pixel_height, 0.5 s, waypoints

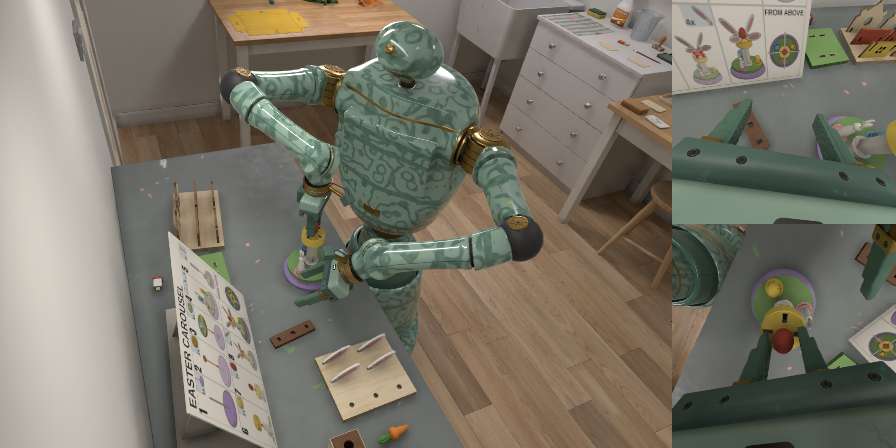R 24 851 909, 0 100 0, -30 0 -95, 34. L 9 897 745, -76 65 9, 11 0 99, 78. Base. Camera 1023, 6 68 73, 100 -10 0

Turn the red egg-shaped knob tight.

R313225172500380500500 L303287126 B500500500
